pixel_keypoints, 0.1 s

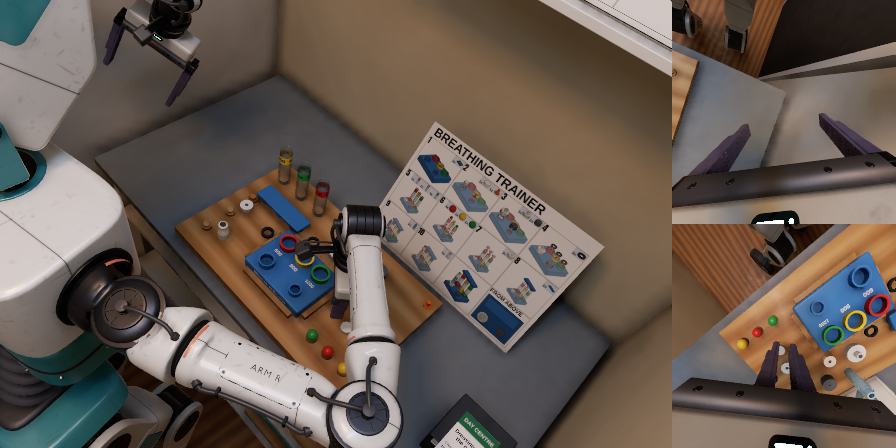R 3 159 1011, -14 61 78, 2 -79 62, 18. L -399 -297 1078, -55 39 74, -79 -52 -32, 128. Base. Camera 993, 14 -60 -78

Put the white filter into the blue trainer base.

R511570495501641489502600502 L323226500 B500500500
